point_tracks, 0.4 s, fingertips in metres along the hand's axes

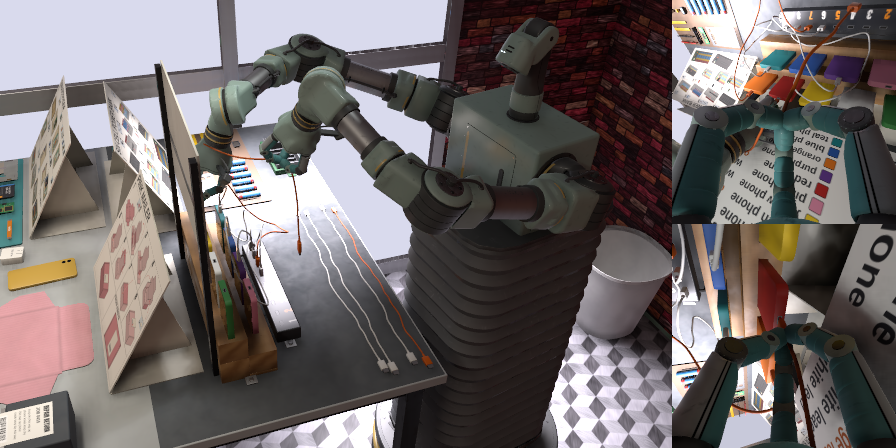R -308 -63 1546, -36 76 54, -93 -32 -16, 0, tips 0 -4 146, 8 4 147, -8 4 147. L -113 -128 1407, -38 45 81, 60 79 -16, 0, tips 0 6 134, 7 -4 134, -6 -3 135. Base. Camera 1116, 3 -81 -59
0: (212.1, 151.4, 1.481)
1: (202.4, 196.6, 1.548)
2: (193.8, 193.7, 1.544)
3 thumb: (0.000, -0.004, 0.146)
4 index: (0.008, 0.004, 0.147)
5 middle: (-0.008, 0.004, 0.147)
10: (299.3, 127.7, 1.310)
11: (282.4, 164.5, 1.406)
12: (276.7, 156.9, 1.409)
13 thumb: (0.000, 0.006, 0.134)
14 index: (0.007, -0.004, 0.134)
15 middle: (-0.006, -0.003, 0.135)
base: (0.000, 0.000, 0.000)

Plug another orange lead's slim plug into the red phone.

0: (212.1, 153.2, 1.485)
1: (202.5, 198.1, 1.551)
2: (194.0, 195.2, 1.548)
3 thumb: (0.000, 0.003, 0.143)
4 index: (-0.003, -0.002, 0.140)
5 middle: (0.004, -0.002, 0.140)
10: (299.3, 127.7, 1.310)
11: (282.5, 164.4, 1.406)
12: (276.8, 156.9, 1.409)
13 thumb: (0.000, -0.001, 0.129)
14 index: (-0.002, 0.001, 0.127)
15 middle: (0.004, 0.002, 0.127)
